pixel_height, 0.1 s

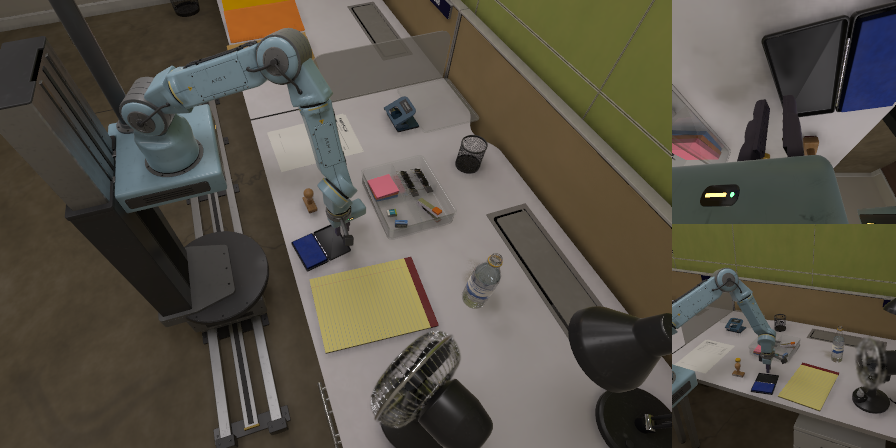R -17 959 658, 1 100 1, -88 1 -48, 17. Base. Camera 1000, -2 81 58, 100 3 0

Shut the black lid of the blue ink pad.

R339230041 B500500500
